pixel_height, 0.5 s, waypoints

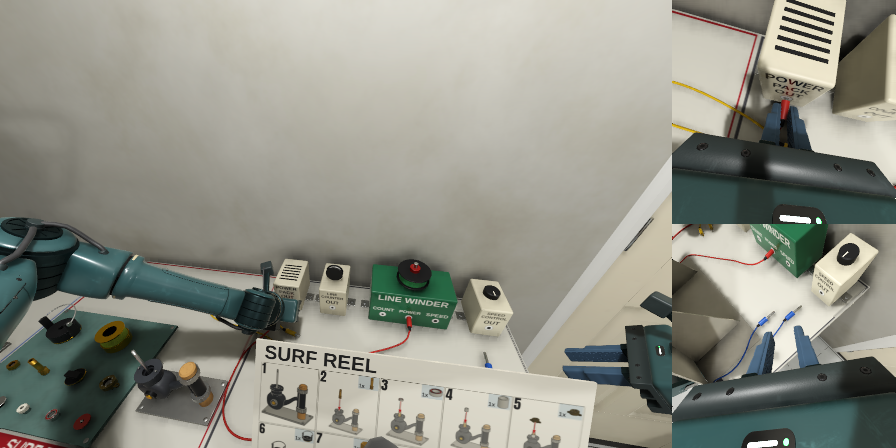R 399 433 224, -49 76 42, 65 0 76, 28. L -131 551 427, 8 78 62, 99 1 -13, 11. Base. Camera 591, 0 56 83, 100 0 0

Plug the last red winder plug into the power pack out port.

R573362157500500500500 L286301042502500500489 B500500500
